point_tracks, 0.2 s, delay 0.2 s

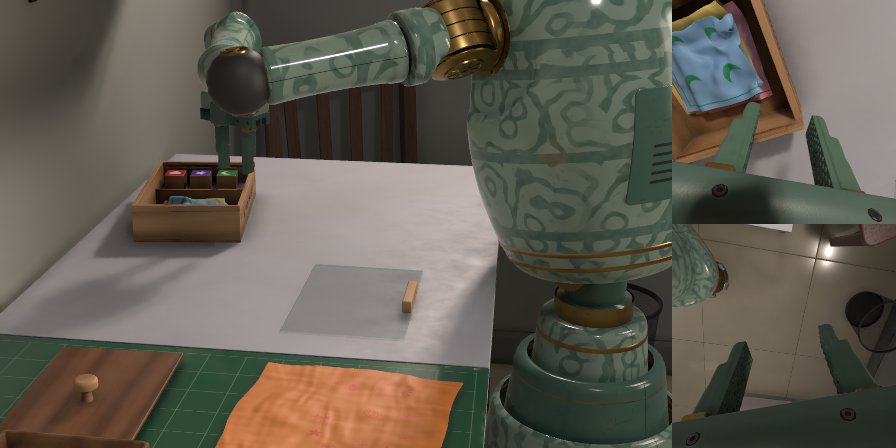R 432 -254 2232, 0 94 33, -22 -33 92, 58. L -168 -101 1876, -1 94 35, 82 20 -53, 41. Base. Camera 650, 0 -94 -33
0: (555.2, 36.3, 2.192)
1: (559.1, 100.6, 2.196)
2: (543.6, 92.0, 2.268)
10: (233.2, 92.8, 1.834)
11: (249.2, 165.8, 1.860)
12: (221.0, 159.5, 1.892)
base: (0.000, 0.000, 0.000)

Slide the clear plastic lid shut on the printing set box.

0: (555.2, 36.3, 2.193)
1: (559.1, 100.6, 2.197)
2: (543.7, 92.0, 2.268)
10: (238.8, 107.5, 1.728)
11: (252.2, 186.0, 1.747)
12: (231.0, 176.8, 1.792)
